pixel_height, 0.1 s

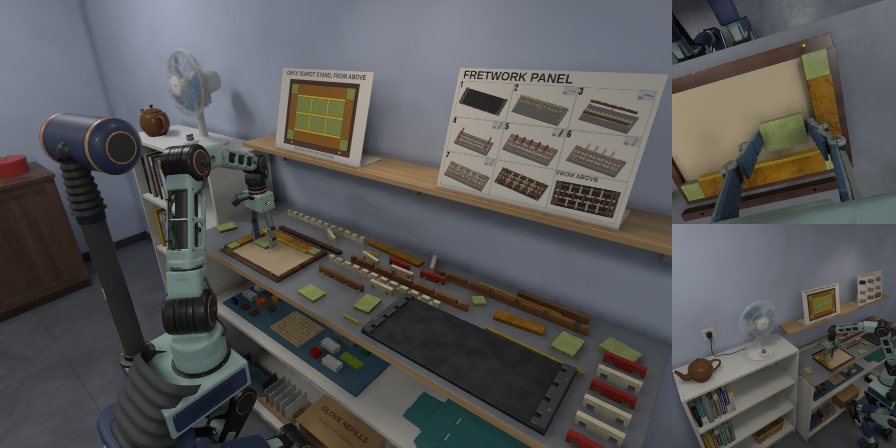R -285 672 1291, 0 100 0, -73 0 68, 76. Base. Camera 694, -2 43 90, 100 4 0

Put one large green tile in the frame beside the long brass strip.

R263237025500500500508 B500500500
